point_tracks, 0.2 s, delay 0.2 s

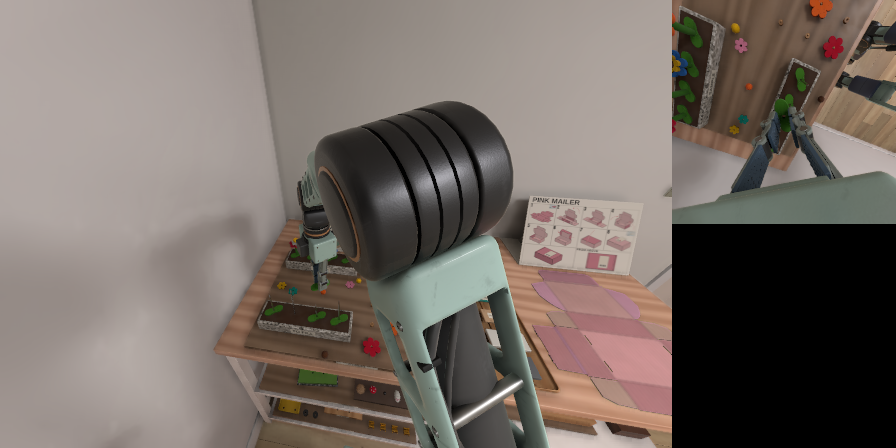R -46 164 647, 0 81 58, 49 51 -71, 17. Base. Camera 720, 0 -82 -58
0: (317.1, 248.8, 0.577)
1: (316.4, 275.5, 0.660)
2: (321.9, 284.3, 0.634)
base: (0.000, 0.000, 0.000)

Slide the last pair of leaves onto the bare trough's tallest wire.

0: (285.4, 248.3, 0.566)
1: (289.2, 275.9, 0.648)
2: (292.6, 284.2, 0.623)
